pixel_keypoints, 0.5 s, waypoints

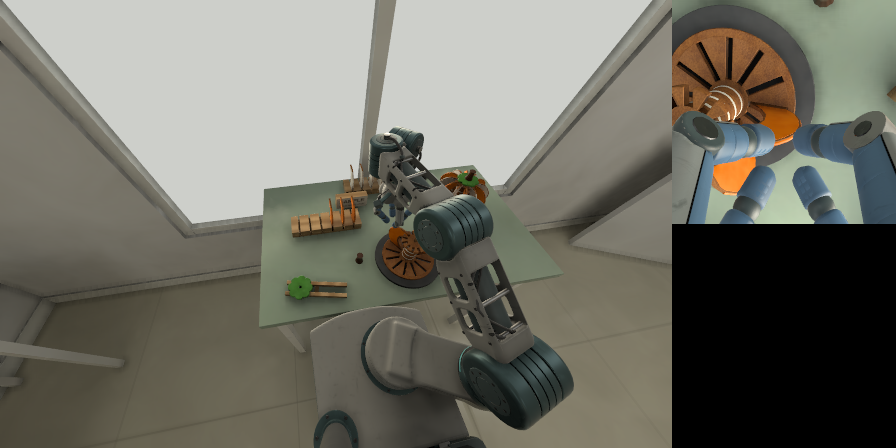R 190 -19 733, 10 67 74, -2 -74 67, 27, tips 0 -23 157, 22 0 157, 0 23 157, -22 0 157. Base. Camera 724, 0 -60 -80

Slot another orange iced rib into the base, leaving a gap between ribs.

R533436494538478518528473495t500500500i498500500m500497499r502500500 B500500500
